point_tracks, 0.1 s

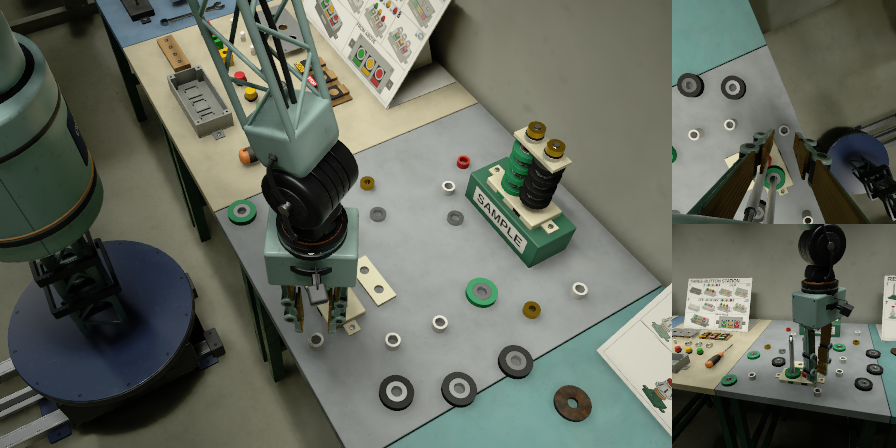R -32 148 984, -1 59 81, -100 -3 1, 39. Camera 970, 0 -59 -81
0: (313.1, 277.3, 0.887)
1: (333.2, 316.9, 0.984)
2: (295.8, 315.7, 0.984)

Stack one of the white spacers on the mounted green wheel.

0: (312.1, 289.3, 0.912)
1: (332.4, 328.6, 1.007)
2: (296.2, 324.9, 1.010)
